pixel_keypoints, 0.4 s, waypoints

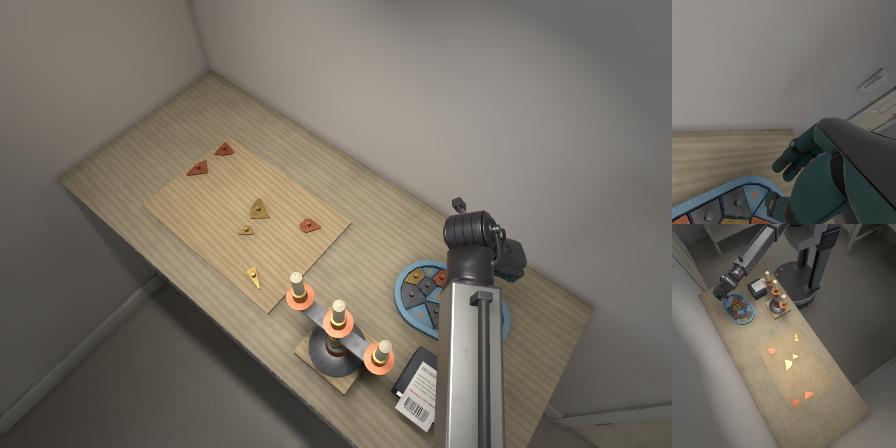R 333 90 851, -1 47 88, 100 -6 4, 20, tips 15 30 122, 24 65 123, 6 65 123, -9 31 78, -18 32 70. Base. Camera 971, 1 -49 -87

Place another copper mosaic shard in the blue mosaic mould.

R688475281648526312670528310t500500500i500500501m500500500r500500500l500500500 B500500500
